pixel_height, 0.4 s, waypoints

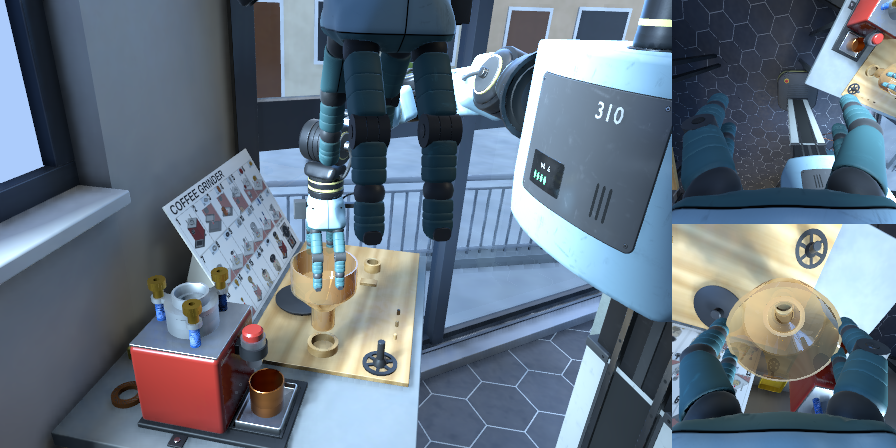R -8 418 743, 0 100 0, 14 0 -99, 108, tips 19 -62 131, 19 62 131, -19 63 131, -19 -62 131. L 27 99 293, 0 100 0, -17 0 99, 112, tips 19 66 131, 19 -66 131, -19 -66 131, -19 66 131. Base. Camera 605, 1 42 91, 100 -3 0

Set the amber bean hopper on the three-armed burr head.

R302195325500498500485t499533503i500451501m501451501r500543503 L374175506500500500500 B500500500
